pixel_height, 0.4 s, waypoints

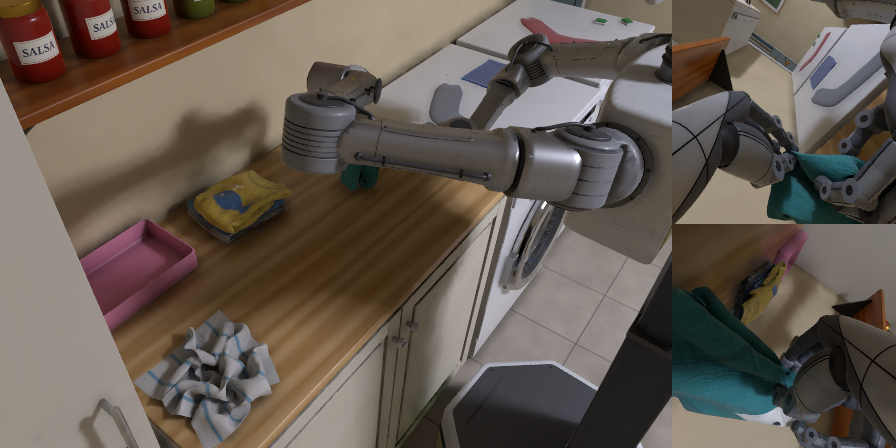R 61 751 1174, -65 8 75, -75 0 -66, 11, tips 18 43 130, 24 67 133, 6 72 134, -11 73 132. L 42 698 1204, -7 88 46, -57 35 -75, 0, tips 19 -50 132, 27 -63 136, 5 -61 136, -12 -55 132. Base. Camera 915, 0 67 75, 100 0 0

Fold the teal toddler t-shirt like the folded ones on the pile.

R362131164500500500513t497487505i501503503m500500502r500498500 L354104218t503471484i494523489m500511494r500500500 B500500500
